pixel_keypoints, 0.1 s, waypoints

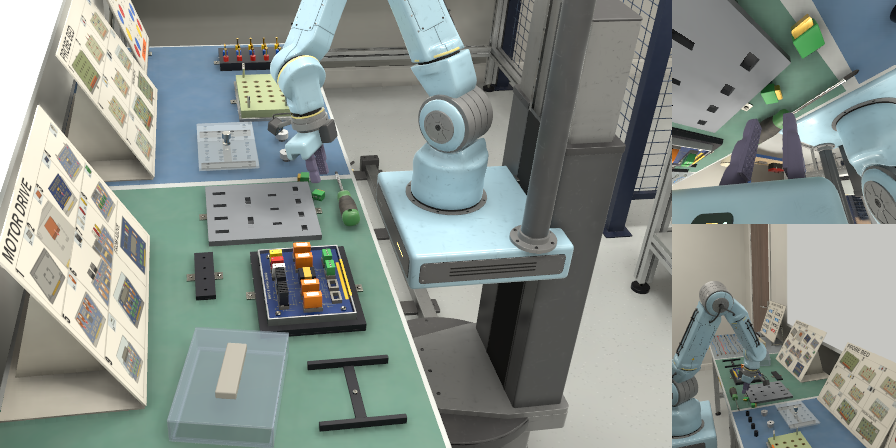R -27 -105 1624, 22 87 43, 40 -48 78, 27. Base. Camera 852, 4 -84 -54

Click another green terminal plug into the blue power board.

R470341505481436505490420505 B500500500
